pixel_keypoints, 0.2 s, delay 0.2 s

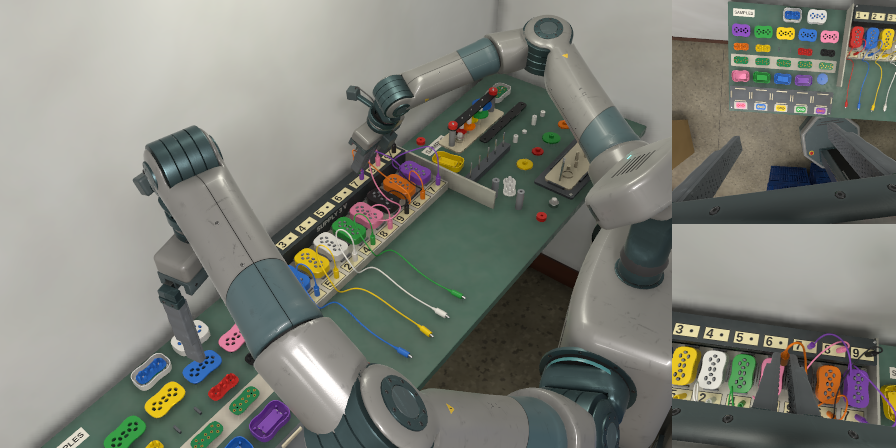R 56 -142 1687, -25 47 85, 66 -56 50, 11. L -147 119 949, 7 71 70, 48 -64 60, 128. Base. Camera 1264, -7 -71 -70

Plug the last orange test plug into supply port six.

R534410536507437537513430533 L373540500 B500500500
